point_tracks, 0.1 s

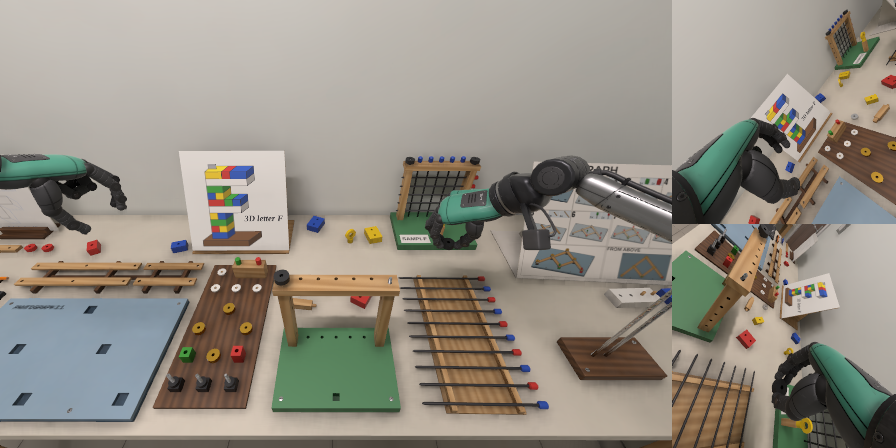R 226 36 567, 10 60 79, -92 -24 30, 17, tips 15 30 124, 24 61 125, 7 63 125, -10 43 56, -22 42 51. L -399 -17 478, 6 67 74, -43 69 -58, 46, tips 15 -16 125, 24 -77 125, 6 -78 126, -10 -40 66, -22 -40 59. Base. Head 0 35. Camera 1354, 0 -77 -64
0: (463.4, 201.4, 0.472)
1: (457.5, 243.3, 0.562)
2: (438.1, 238.5, 0.573)
3: (0.015, 0.030, 0.124)
4: (0.024, 0.061, 0.125)
5: (0.007, 0.063, 0.125)
6: (-0.010, 0.043, 0.056)
7: (-0.022, 0.042, 0.051)
10: (39.5, 152.2, 0.389)
11: (80.2, 226.3, 0.459)
12: (116.1, 200.3, 0.497)
13: (0.015, -0.016, 0.125)
14: (0.024, -0.077, 0.125)
15: (0.006, -0.078, 0.126)
16: (-0.010, -0.040, 0.066)
17: (-0.022, -0.040, 0.059)
base: (0.000, 0.000, 0.000)
head: (0.000, 0.618)

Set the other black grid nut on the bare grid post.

0: (463.1, 201.3, 0.471)
1: (453.2, 242.3, 0.563)
2: (441.8, 239.4, 0.570)
3: (0.015, 0.041, 0.121)
4: (0.023, 0.055, 0.123)
5: (0.006, 0.056, 0.122)
6: (-0.011, 0.043, 0.056)
7: (-0.021, 0.041, 0.051)
10: (38.9, 152.3, 0.389)
11: (79.7, 226.5, 0.458)
12: (115.7, 200.4, 0.497)
14: (0.024, -0.076, 0.125)
16: (-0.010, -0.040, 0.065)
17: (-0.021, -0.040, 0.058)
